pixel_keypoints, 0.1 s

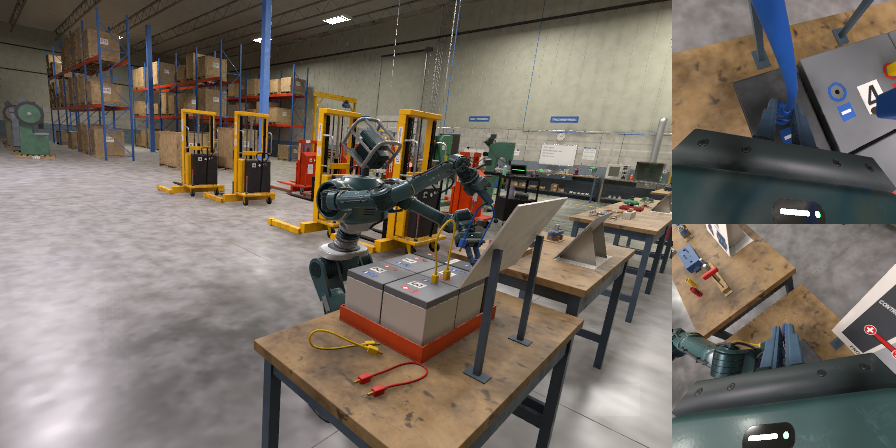R 594 -90 1444, 68 65 35, 27 23 -94, 6. L 563 151 1499, 9 88 -46, -98 0 -20, 19. Base. Camera 665, 7 -97 -22

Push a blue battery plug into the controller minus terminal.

R634434499649464495652465503 L630522499635561501640561499 B500500500
